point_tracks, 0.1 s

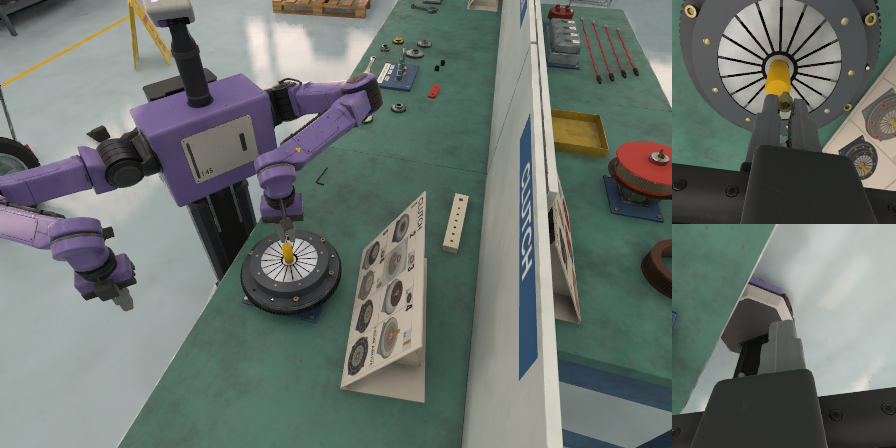R -451 169 841, 2 68 73, -91 32 -26, 0. L -122 29 977, 3 68 73, 100 -7 2, 12. Base. Camera 927, -2 -69 -73
0: (99.6, 268.3, 0.754)
1: (130.4, 299.8, 0.844)
2: (120.6, 303.2, 0.839)
10: (279.9, 199.8, 0.889)
11: (292.6, 234.0, 0.977)
12: (279.9, 234.9, 0.976)
base: (0.000, 0.000, 0.000)

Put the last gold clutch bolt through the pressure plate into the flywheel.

0: (99.4, 268.4, 0.754)
1: (130.3, 299.9, 0.844)
2: (120.5, 303.3, 0.839)
10: (252.6, 220.8, 0.870)
11: (265.2, 255.5, 0.955)
12: (257.6, 253.9, 0.959)
